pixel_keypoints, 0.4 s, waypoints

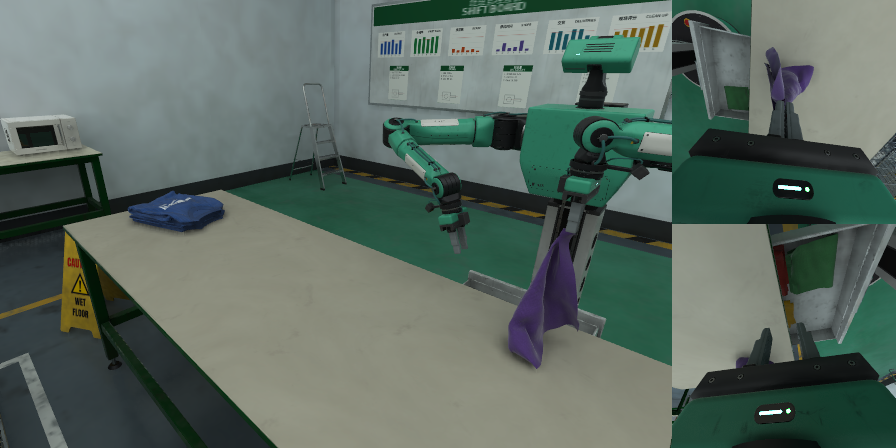R 404 77 1246, 26 96 12, 69 -27 67, 37. L 542 6 882, -1 93 37, -69 26 -67, 2. Base. Camera 1459, 0 -93 -37

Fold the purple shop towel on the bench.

R610479511620534498628526498 L749393496734471499737469494 B500500500
